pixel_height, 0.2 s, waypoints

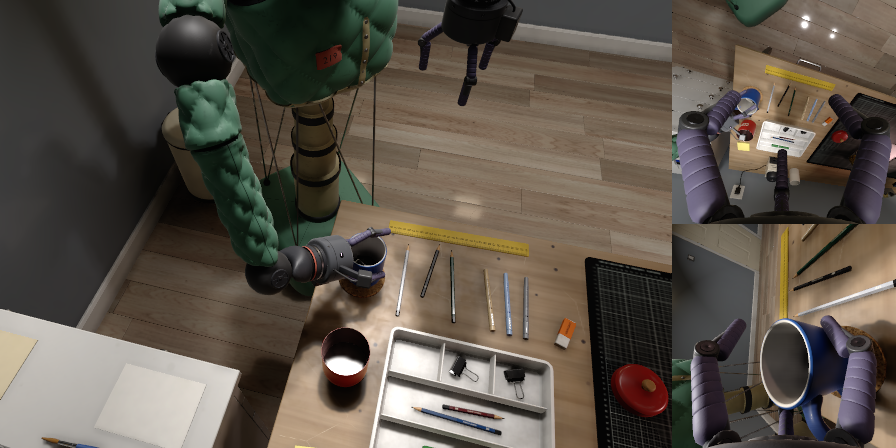R 81 770 454, 79 43 44, 23 45 -86, 90. L 197 479 604, 0 100 0, 86 0 52, 102. Camera 857, 0 83 56, 100 0 0

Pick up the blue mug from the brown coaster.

R376241115500500500490 L454079378500500500500
